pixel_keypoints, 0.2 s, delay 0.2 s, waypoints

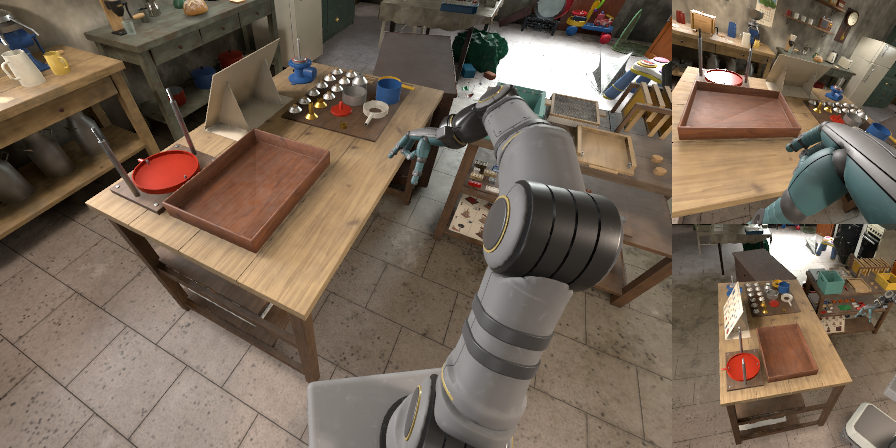R 146 -126 674, -40 72 56, -39 -69 61, 59, tips 13 -10 104, 13 88 104, 5 37 62. Base. Head -6 49. Camera 741, 0 -66 -75

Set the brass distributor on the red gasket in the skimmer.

R597338500574428502557399496t500501500i500499500m500500500 B512440532
